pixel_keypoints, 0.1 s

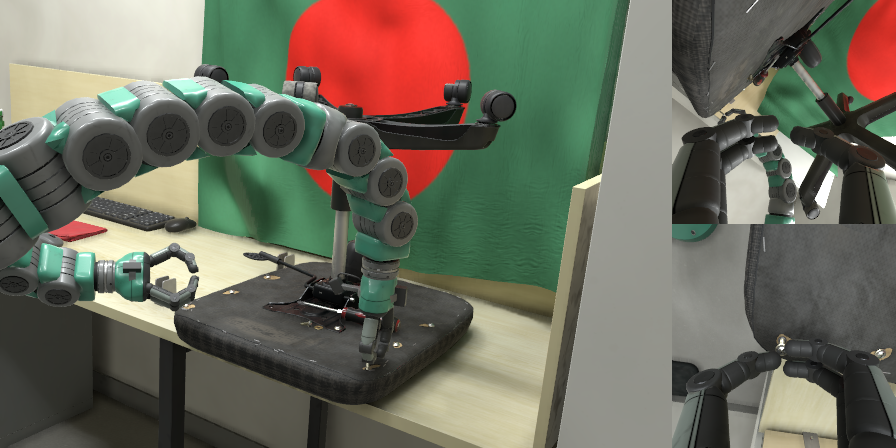R 61 223 1201, -7 97 24, 29 -22 93, 2, tips 0 -11 128, 12 9 130, -12 6 129. L -253 95 1336, 97 1 23, -11 -86 50, 11, tips 0 15 130, 12 -13 131, -12 -14 131. Camera 591, 7 -97 -25

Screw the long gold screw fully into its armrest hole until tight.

R540600497531704501538701493t500501500i500498500m500500500 L295576500362566499363585501t500500500i500500500m500500500
